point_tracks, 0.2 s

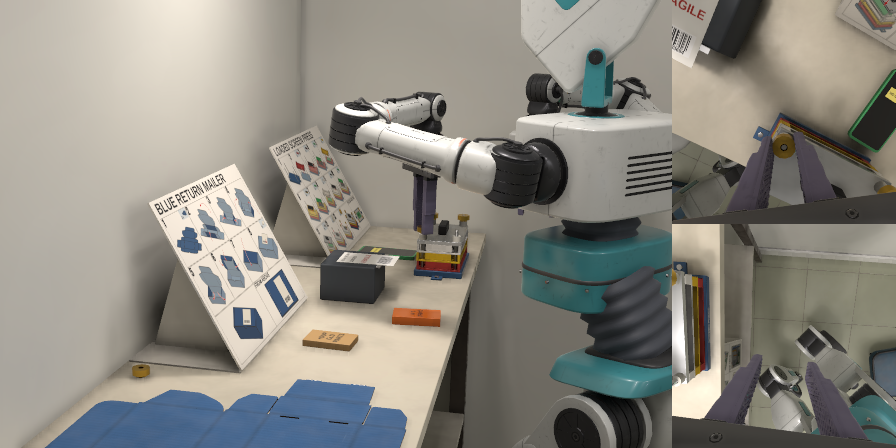R 431 -30 2018, -1 98 22, 95 8 -29, 54. L 189 7 2030, -2 97 22, -39 -21 90, 26. Base. Camera 561, 1 -97 -22
0: (539.1, 153.6, 1.992)
1: (518.3, 207.8, 2.029)
2: (553.4, 210.3, 2.008)
10: (424.5, 171.1, 2.004)
11: (417.5, 223.8, 2.051)
12: (427.5, 228.3, 2.010)
base: (0.000, 0.000, 0.000)

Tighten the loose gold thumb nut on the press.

0: (539.1, 153.6, 1.992)
1: (518.3, 207.7, 2.029)
2: (553.4, 210.3, 2.008)
10: (424.5, 171.1, 2.004)
11: (419.3, 224.1, 2.047)
12: (425.6, 227.8, 2.013)
